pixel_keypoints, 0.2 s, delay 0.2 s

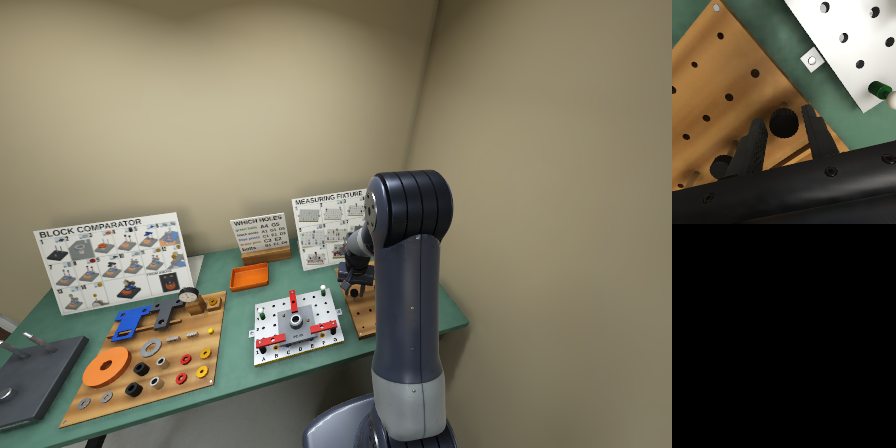R 62 233 766, 0 79 61, -99 -9 11, 38. Base. Camera 706, 0 -79 -61

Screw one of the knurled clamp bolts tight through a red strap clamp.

R518565501520600504514599498 B500500500
